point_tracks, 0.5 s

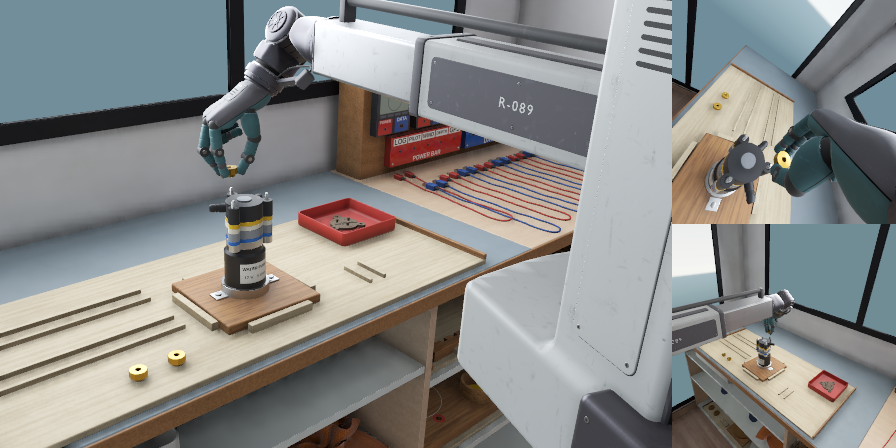R -167 -90 1110, -3 92 38, -91 14 -40, 16, tips 15 33 121, 24 62 122, 6 65 122, -8 29 65, -17 31 57. Base. Camera 572, 3 -92 -38
0: (228.0, 91.6, 1.065)
1: (241.3, 165.4, 1.117)
2: (219.6, 167.8, 1.103)
3: (0.015, 0.033, 0.121)
4: (0.024, 0.062, 0.122)
5: (0.006, 0.065, 0.122)
6: (-0.008, 0.029, 0.065)
7: (-0.017, 0.031, 0.057)
base: (0.000, 0.000, 0.000)

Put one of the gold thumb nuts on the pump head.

0: (228.9, 97.3, 1.067)
1: (237.8, 171.1, 1.117)
2: (224.9, 172.6, 1.108)
3: (0.017, 0.045, 0.117)
4: (0.023, 0.056, 0.121)
5: (0.006, 0.058, 0.120)
6: (-0.008, 0.029, 0.063)
